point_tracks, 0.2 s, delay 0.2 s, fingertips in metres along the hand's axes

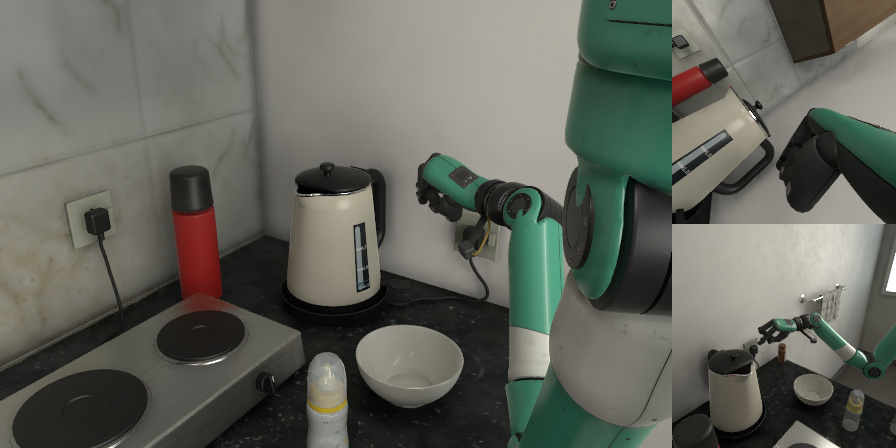R 170 -50 1101, -16 24 96, -54 -83 11, 0, tips 29 55 100, 26 59 154, 9 54 93. Camera 648, -1 -92 -39
0: (447.4, 176.6, 0.987)
1: (428.3, 201.0, 1.100)
2: (422.3, 192.2, 1.103)
3 thumb: (0.029, 0.055, 0.100)
4 index: (0.026, 0.059, 0.154)
5 middle: (0.009, 0.054, 0.093)

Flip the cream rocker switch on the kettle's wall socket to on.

0: (487.2, 198.2, 0.992)
1: (468.1, 219.1, 1.107)
2: (462.0, 210.3, 1.110)
3 thumb: (0.030, 0.055, 0.100)
4 index: (0.026, 0.060, 0.154)
